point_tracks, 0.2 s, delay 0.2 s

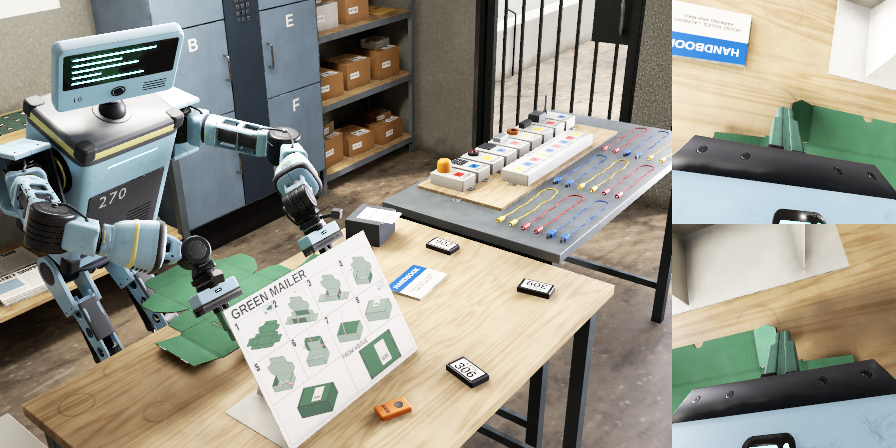R -229 251 1695, 46 89 -2, -68 34 -65, 0. L 7 122 1931, 49 87 -1, -66 36 -66, 0. Base. Camera 1021, -5 -90 -44
0: (209.8, 286.6, 1.697)
1: (237.4, 331.8, 1.701)
2: (230.6, 335.6, 1.688)
10: (315.1, 229.9, 1.931)
11: (335.2, 272.0, 1.924)
12: (340.3, 268.9, 1.937)
base: (0.000, 0.000, 0.000)

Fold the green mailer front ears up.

0: (201.6, 300.8, 1.691)
1: (229.6, 345.9, 1.696)
2: (222.8, 349.9, 1.683)
10: (322.8, 234.7, 1.960)
11: (342.3, 276.5, 1.952)
12: (347.3, 273.4, 1.965)
